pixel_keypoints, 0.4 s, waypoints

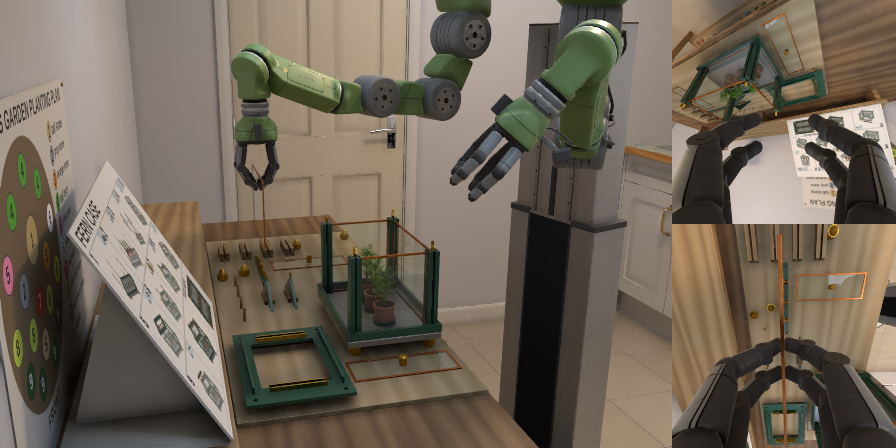R -174 -92 1468, 0 96 27, 97 -6 22, 0, tips 18 -6 145, 18 6 146, -18 6 145, -18 -6 146. L 204 -68 1028, -63 71 33, -20 26 -94, 52, tips 18 34 147, 18 -33 146, -18 -33 146, -18 34 146. Base. Camera 550, -1 -96 -27

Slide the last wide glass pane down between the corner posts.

R451333405447422406460422408t500527482i500460469m500462471r500539470 L684347500629442497629427502t500499499i500500500m500500500r500500500 B500500500
